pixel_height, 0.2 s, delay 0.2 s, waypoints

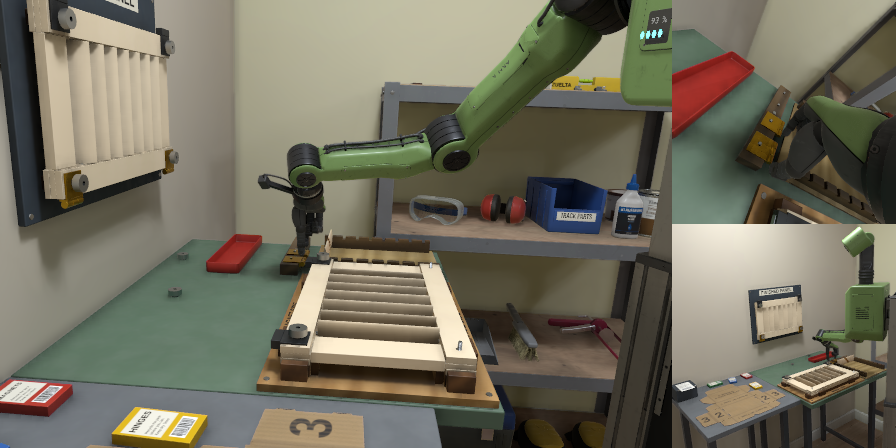R -60 313 1099, 1 100 3, 9 -3 100, 32, tips 15 14 124, 15 79 125, 6 44 74, -10 41 66. Base. Camera 364, 1 23 97, 100 -4 0

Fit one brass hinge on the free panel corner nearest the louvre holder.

R302250037500497500496t500502500i500498500m501500500r500500500 B500500500
